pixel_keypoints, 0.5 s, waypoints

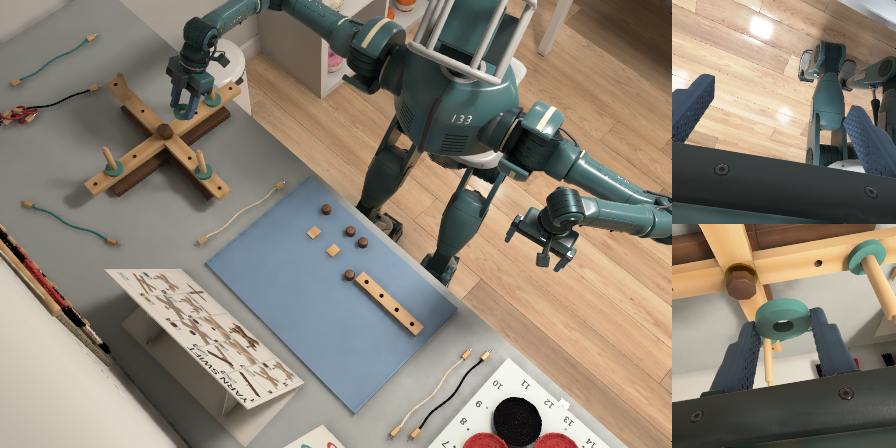R -377 -283 1666, -34 70 62, 75 60 -27, 43. L 432 60 1483, -3 44 90, -82 -52 23, 110. Base. Camera 2370, 3 -45 -89

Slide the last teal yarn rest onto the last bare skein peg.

R296203511280251513290273513 L712504500 B500500500
